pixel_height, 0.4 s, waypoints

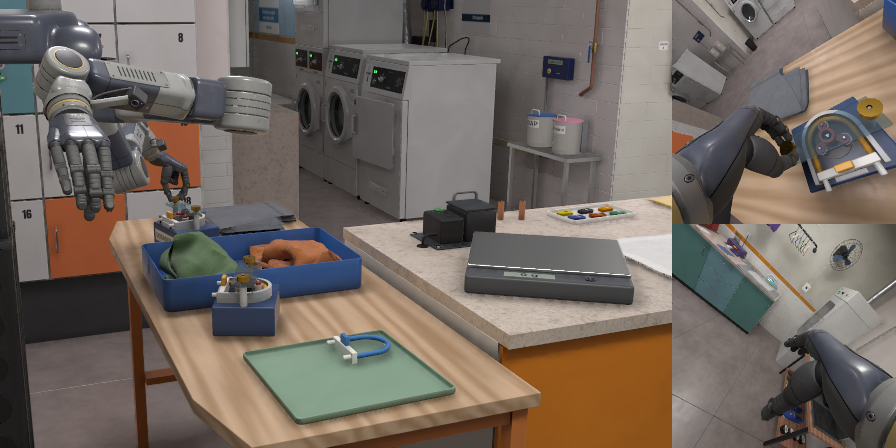R -317 274 1109, 11 94 -32, 41 -34 -84, 96, tips 15 -12 123, 21 106 124, 4 106 125, -13 107 122, -28 104 102. L -460 562 2417, 0 100 -1, -75 -1 -66, 17, tips 21 -30 124, 24 -63 125, 6 -62 125, -10 -41 57, -21 -40 52. Base. Camera 699, 0 26 97, 100 -1 0

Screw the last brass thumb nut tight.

R096206425 L174196135500563499483t492481493i499508498m500508497r500499499l500500500 B500499500
